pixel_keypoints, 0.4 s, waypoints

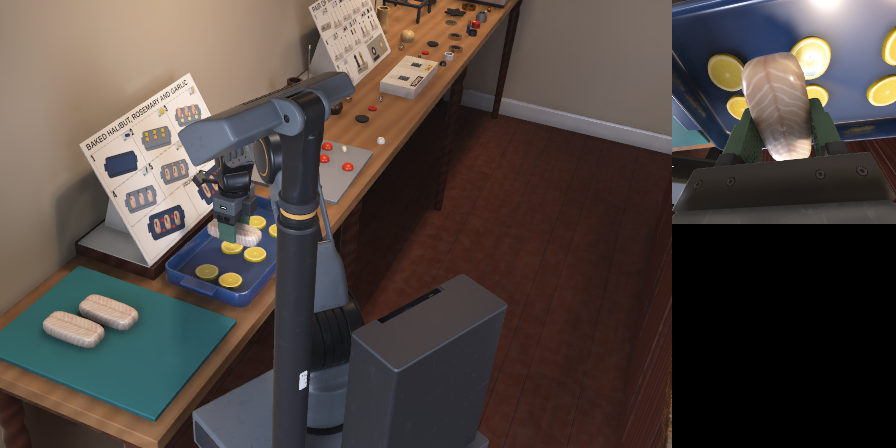R -227 13 1770, -6 83 56, 39 -49 77, 50. Base. Camera 1993, 6 -82 -56

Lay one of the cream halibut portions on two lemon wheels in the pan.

R422411550416486551428467545 B500500500
